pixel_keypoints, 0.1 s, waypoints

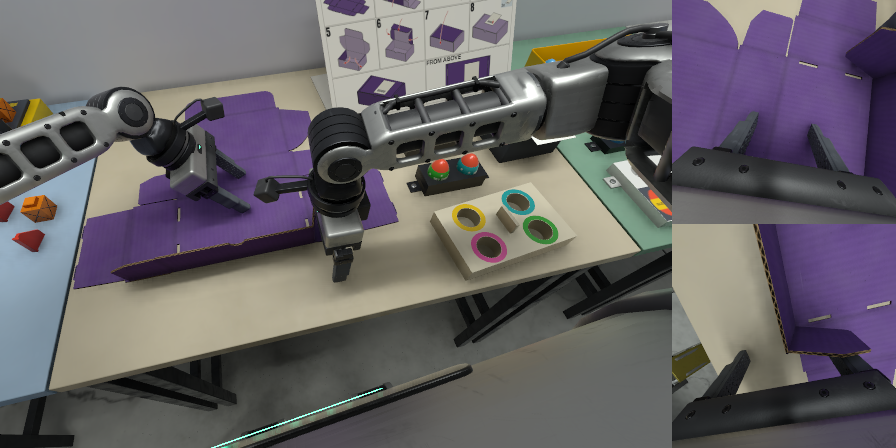R -8 31 520, -6 53 84, -24 -83 51, 100. L -171 -63 587, 50 36 79, 24 82 -53, 70. Base. Head -17 57. Camera 477, 0 -54 -84

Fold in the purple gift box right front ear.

R483454514490577509474477513 L348398517406483512402422516 B500500500 E504497
